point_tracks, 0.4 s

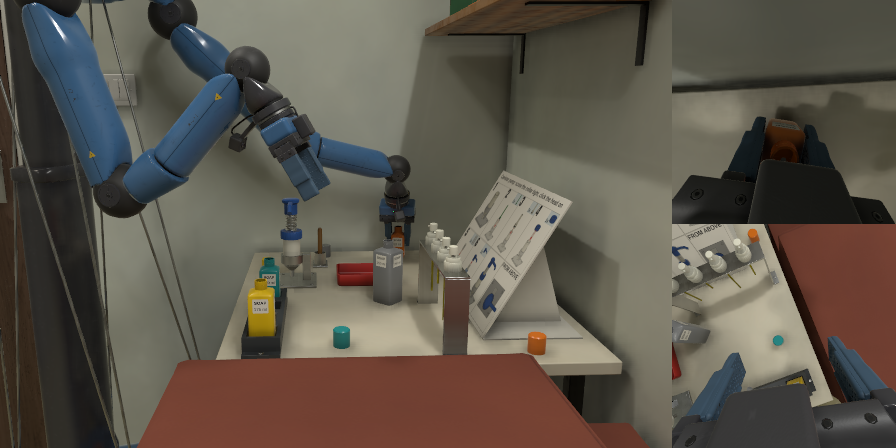R -36 -64 1038, 50 86 11, -16 22 -96, 94. L 176 44 1727, 8 84 53, 98 4 -20, 41. Base. Camera 466, -1 -98 -22
0: (278.0, 123.1, 1.025)
1: (320.1, 180.1, 1.093)
2: (307.0, 190.8, 0.983)
10: (396.3, 202.1, 1.663)
11: (408.1, 239.1, 1.721)
12: (386.6, 238.2, 1.733)
base: (0.000, 0.000, 0.000)

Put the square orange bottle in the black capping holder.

0: (278.1, 123.1, 1.025)
1: (320.1, 180.1, 1.093)
2: (307.0, 190.9, 0.983)
10: (396.5, 200.0, 1.661)
11: (407.4, 237.1, 1.720)
12: (387.8, 236.3, 1.731)
